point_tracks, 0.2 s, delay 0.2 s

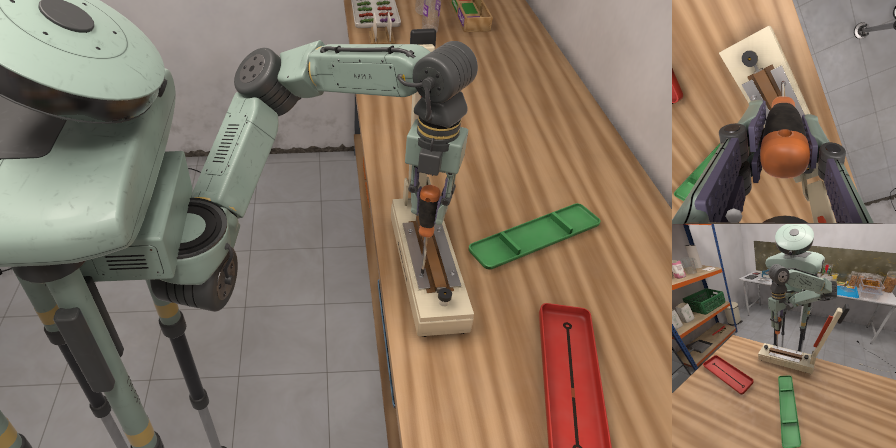R 156 -31 984, 2 73 68, -93 -23 27, 31. Base. Camera 889, -1 -73 -68
0: (435.3, 145.5, 0.902)
1: (443.2, 207.9, 0.977)
2: (413.5, 201.1, 0.991)
base: (0.000, 0.000, 0.000)

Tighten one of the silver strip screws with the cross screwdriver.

0: (436.0, 145.9, 0.900)
1: (438.4, 200.4, 0.990)
2: (418.8, 209.4, 0.974)
